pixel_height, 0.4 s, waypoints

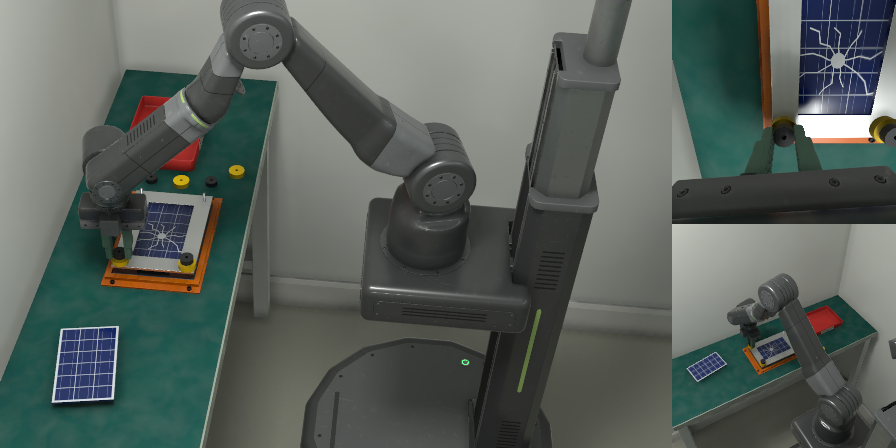R -337 1320 1349, 0 100 0, 100 0 1, 22. Base. Camera 1376, 3 68 74, 100 -4 0

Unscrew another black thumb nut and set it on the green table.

R118250056500390500478
